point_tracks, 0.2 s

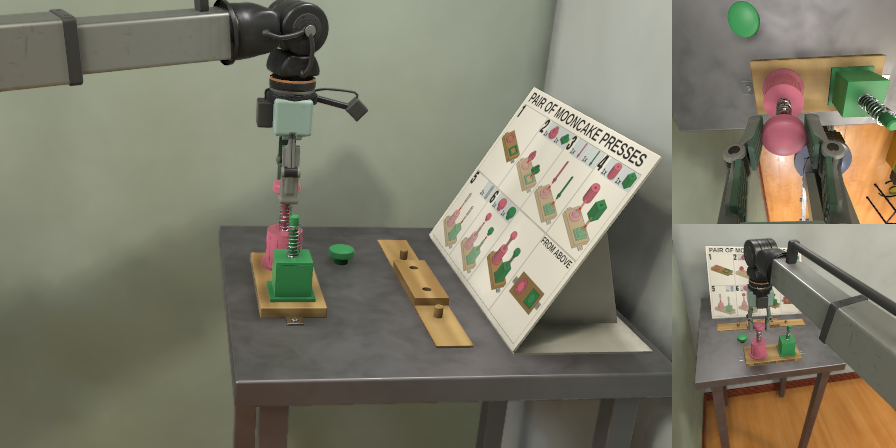R -70 -51 1266, -7 94 33, 15 34 -93, 39. Camera 512, 7 -94 -33
0: (290.4, 104.4, 1.226)
1: (284.0, 181.3, 1.293)
2: (288.2, 193.8, 1.238)

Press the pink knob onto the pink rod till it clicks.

0: (290.5, 104.2, 1.226)
1: (283.5, 179.7, 1.300)
2: (288.7, 195.3, 1.231)
